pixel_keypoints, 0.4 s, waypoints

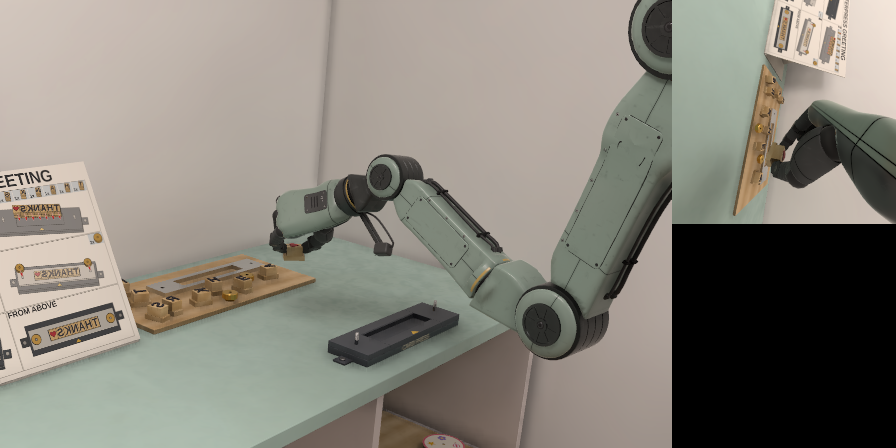R -72 38 1596, -19 42 89, -98 -4 -19, 10, tips 20 36 148, 21 76 150, 8 54 76, -14 52 67. Base. Camera 585, 8 -96 -26

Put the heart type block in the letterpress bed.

R489528465508575463496573470t502517495i502483495m500500501r500500500 B500500500
